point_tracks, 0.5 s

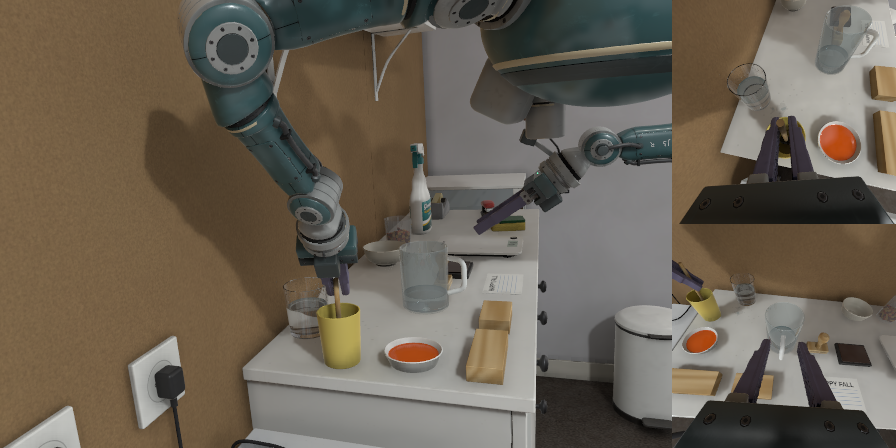R 266 0 978, -72 56 42, 35 -23 91, 40. L 3 98 840, 12 58 80, 99 -6 -11, 11. Camera 393, -8 -97 -21
0: (540.3, 184.2, 0.928)
1: (480.4, 227.0, 0.951)
2: (483.7, 219.4, 1.005)
10: (326.3, 243.8, 0.744)
11: (346.8, 285.9, 0.839)
12: (326.7, 286.8, 0.842)

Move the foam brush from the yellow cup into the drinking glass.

10: (326.1, 240.2, 0.743)
11: (342.9, 283.0, 0.838)
12: (330.1, 283.6, 0.840)
